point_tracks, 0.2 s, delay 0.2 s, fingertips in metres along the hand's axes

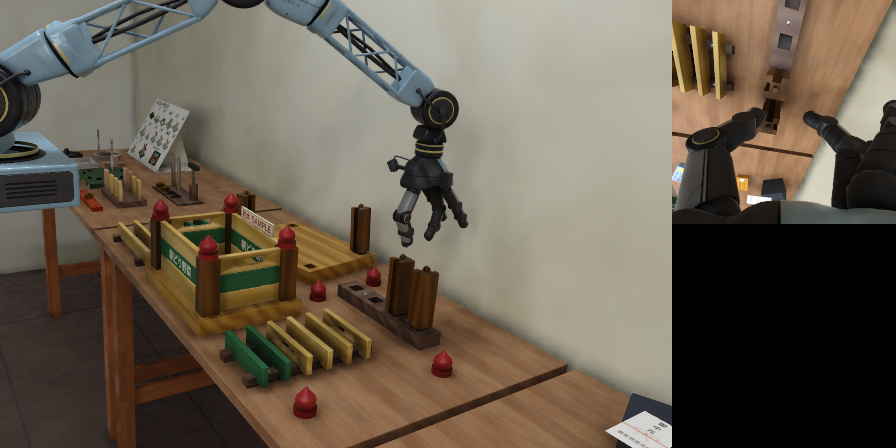R 184 21 1377, -7 95 30, 72 -16 68, 52, tips 0 -38 176, 30 125 157, 0 37 178, -30 125 157. Base. Camera 648, 7 -95 -30
0: (424.2, 180.1, 1.340)
1: (407.4, 235.4, 1.352)
2: (427.9, 229.9, 1.401)
3 thumb: (0.000, -0.038, 0.176)
4 index: (0.030, 0.125, 0.157)
5 middle: (0.000, 0.037, 0.178)
6 ring: (-0.030, 0.125, 0.157)
base: (0.000, 0.000, 0.000)

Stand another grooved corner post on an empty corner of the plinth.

0: (434.4, 194.8, 1.290)
1: (414.7, 251.2, 1.306)
2: (440.0, 246.7, 1.346)
3 thumb: (0.000, -0.040, 0.176)
